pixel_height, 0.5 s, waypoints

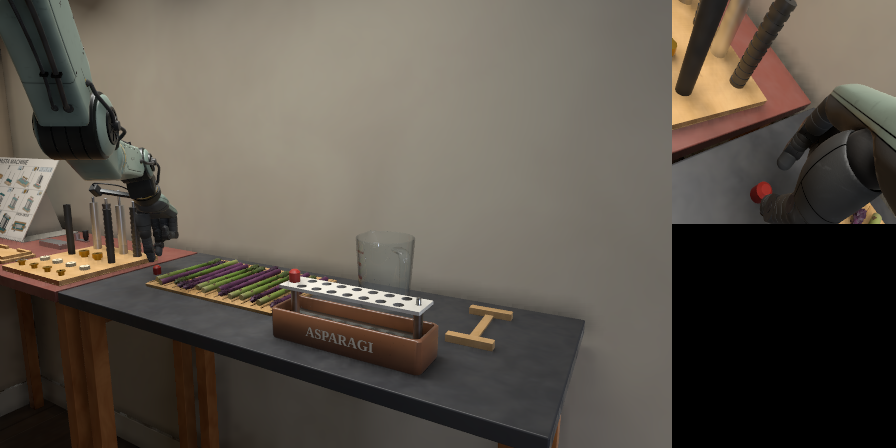R -460 296 1203, 0 100 2, 3 -2 100, 16, tips 19 31 149, 21 81 150, 8 52 89, -13 49 79. Base. Camera 354, 0 18 98, 100 0 0

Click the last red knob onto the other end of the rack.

R156265022501500499499t500501499i500499500m500500500r500500500
